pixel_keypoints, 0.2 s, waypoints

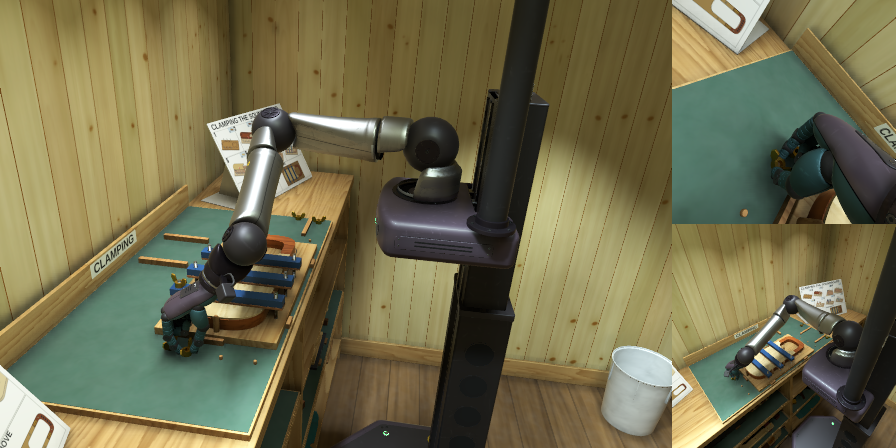R -280 231 966, -4 91 41, -99 1 -13, 3, tips 15 34 124, 16 60 125, 6 44 71, -10 40 63, -21 39 57. Base. Camera 647, 5 -91 -41

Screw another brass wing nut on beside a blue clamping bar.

R346600500355682500346683500t502519493i503481493m500500497r500500498l501501498
